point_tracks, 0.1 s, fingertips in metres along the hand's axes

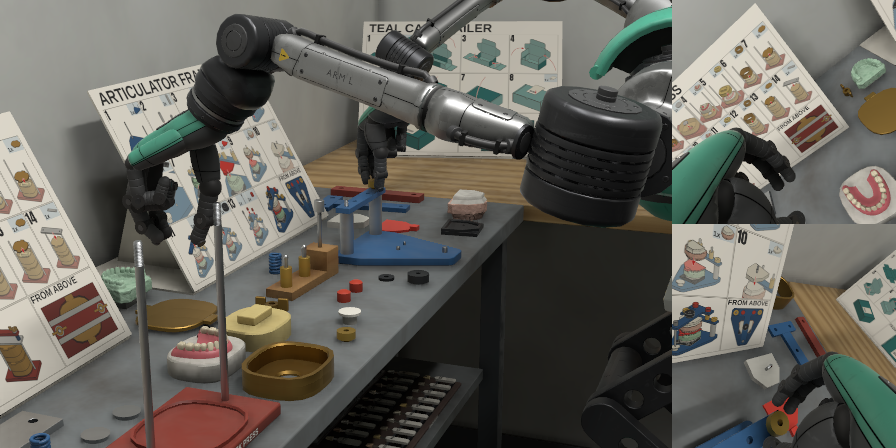R 59 -69 1661, 1 96 28, -22 -27 94, 29, tips 14 25 124, 23 68 125, 7 69 125, -10 40 62, -21 39 56. L -160 7 1122, 1 96 27, 92 9 -37, 28, tips 15 -26 124, 23 -69 125, 6 -68 125, -10 -40 66, -21 -39 59. Base. Camera 479, -1 -96 -27
0: (373.6, 98.7, 1.628)
1: (378.0, 181.2, 1.638)
2: (369.8, 173.8, 1.684)
3 thumb: (0.014, 0.025, 0.124)
4 index: (0.023, 0.068, 0.125)
5 middle: (0.007, 0.069, 0.125)
6 ring: (-0.010, 0.040, 0.062)
7 little: (-0.021, 0.039, 0.056)
10: (172.2, 113.2, 1.090)
11: (198.4, 231.8, 1.113)
12: (157.8, 227.3, 1.131)
13 thumb: (0.015, -0.026, 0.124)
14 index: (0.023, -0.069, 0.125)
15 middle: (0.006, -0.068, 0.125)
16 ring: (-0.010, -0.040, 0.066)
17 little: (-0.021, -0.039, 0.059)
base: (0.000, 0.000, 0.000)

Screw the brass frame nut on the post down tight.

0: (374.4, 99.4, 1.628)
1: (385.1, 181.0, 1.644)
2: (363.5, 175.3, 1.679)
6 ring: (-0.010, 0.040, 0.064)
7 little: (-0.021, 0.039, 0.057)
10: (172.4, 113.5, 1.090)
11: (198.8, 232.1, 1.113)
12: (157.6, 227.5, 1.131)
16 ring: (-0.010, -0.040, 0.065)
